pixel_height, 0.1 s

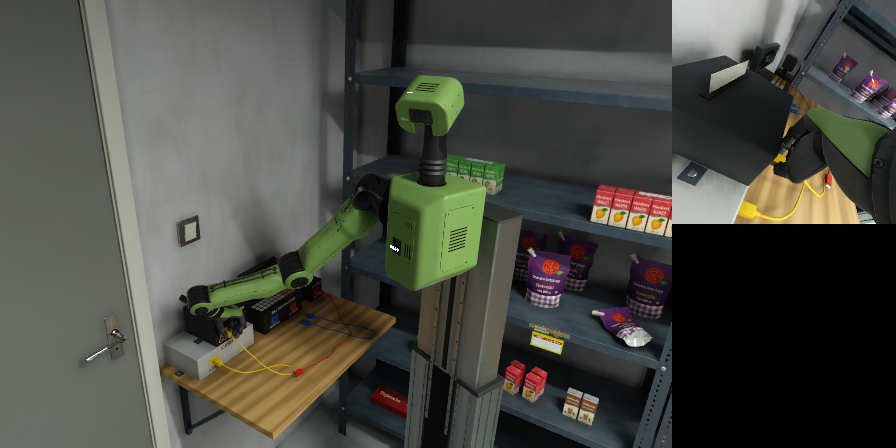R -332 927 1349, -2 100 10, 61 -6 79, 8, tips 15 36 125, 22 60 126, 4 57 125, -13 54 122. Base. Camera 1057, 0 38 93, 100 -1 0

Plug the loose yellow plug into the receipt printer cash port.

R228331130500500500492t500508496i498494497m500500499r500505499 B500500500
